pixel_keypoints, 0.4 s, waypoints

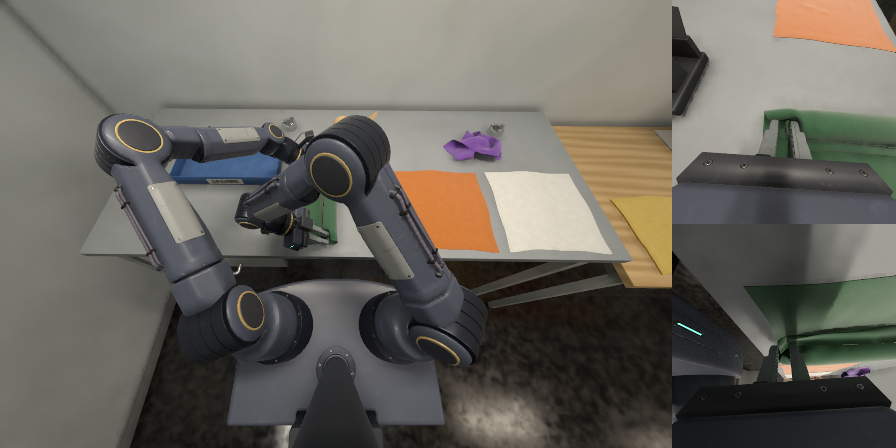R -37 41 664, 71 32 63, 0 -89 45, 16. L -32 -167 773, 71 32 63, -1 89 -45, 16. Base. Head 0 63. Camera 1488, 0 -45 -89

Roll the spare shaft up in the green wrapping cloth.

R442486457478518462478501463 L456395482 B500500500
